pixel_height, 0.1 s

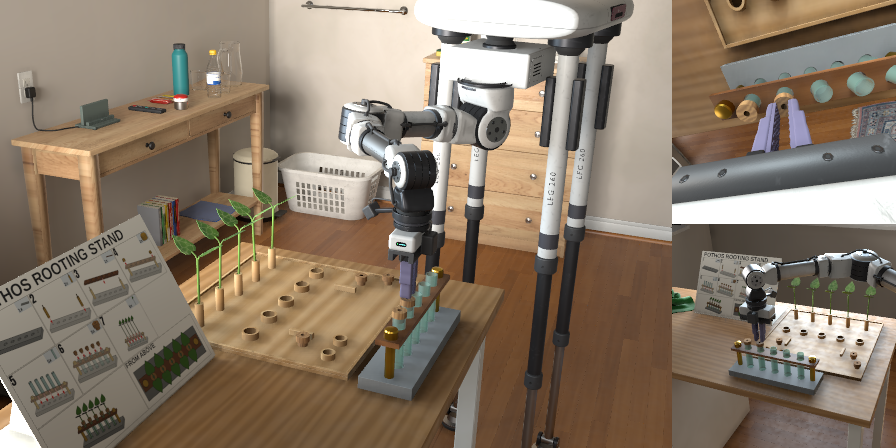R 142 618 1316, 0 100 -1, 38 1 93, 12. Base. Camera 775, 1 35 94, 100 -2 0

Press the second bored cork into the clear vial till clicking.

R407295143500500500500 B500500500
